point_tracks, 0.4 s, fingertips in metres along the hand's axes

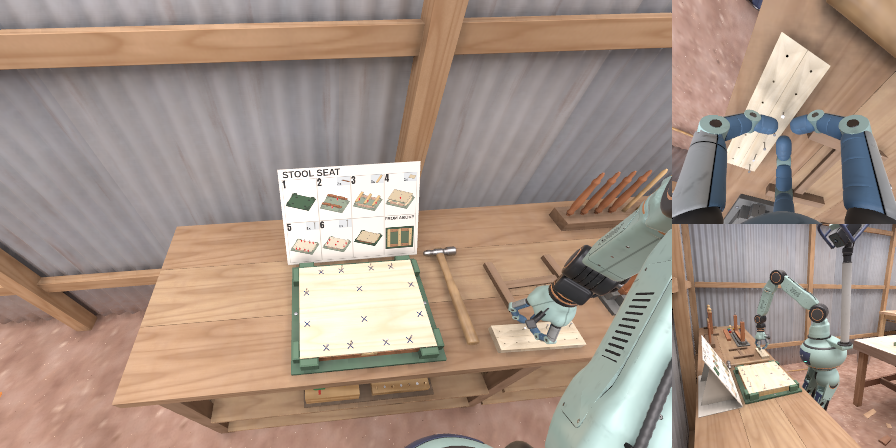R 495 257 750, 0 67 74, -6 -74 67, 16, tips 0 -16 133, 14 8 133, -14 8 133. Base. Head -5 48. Camera 1564, 0 -67 -74
0: (554.0, 301.0, 0.661)
1: (531.6, 330.1, 0.737)
2: (524.4, 316.3, 0.762)
3 thumb: (0.000, -0.016, 0.133)
4 index: (0.014, 0.008, 0.133)
5 middle: (-0.014, 0.008, 0.133)
base: (0.000, 0.000, 0.000)
head: (-0.086, 0.839)

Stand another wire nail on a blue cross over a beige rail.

0: (550.7, 303.8, 0.669)
1: (529.0, 332.4, 0.745)
2: (521.9, 318.5, 0.770)
3 thumb: (0.000, -0.017, 0.133)
4 index: (0.014, 0.009, 0.132)
5 middle: (-0.014, 0.008, 0.132)
